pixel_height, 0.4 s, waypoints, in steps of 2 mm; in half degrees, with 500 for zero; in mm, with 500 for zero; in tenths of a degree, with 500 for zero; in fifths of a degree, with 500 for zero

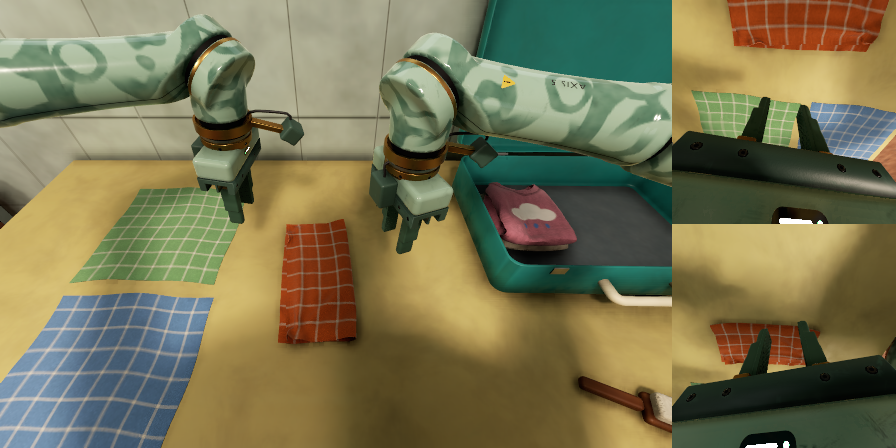R 89 326 293, 0 100 0, 34 0 -94, 36. L -150 322 350, -7 100 1, -13 0 -99, 36. Base. Head 0 46. Camera 1257, 0 72 69, 100 0 0

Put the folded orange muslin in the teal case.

R397226465500539500500 L239209468500487501500
